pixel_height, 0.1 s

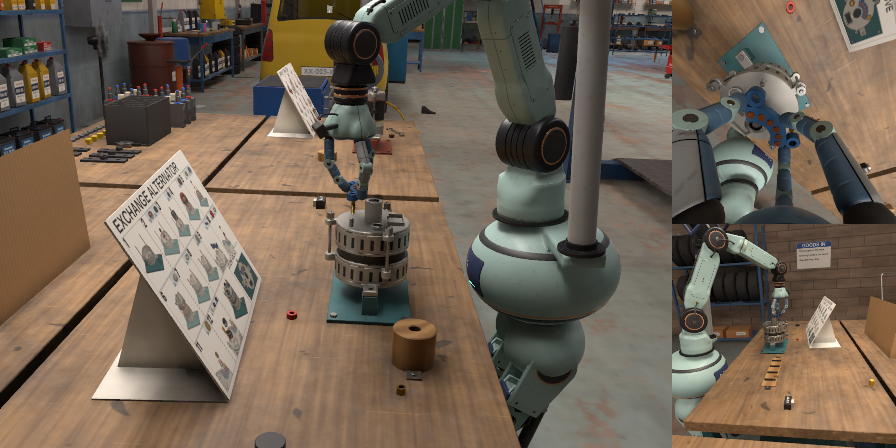R 32 316 1147, 1 100 1, -40 0 91, 55, tips 0 -53 146, 3 2 146, -43 25 147. Base. Camera 536, 1 32 95, 100 -3 0

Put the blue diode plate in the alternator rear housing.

R348185217500500500485t500508500i496497497m508492499
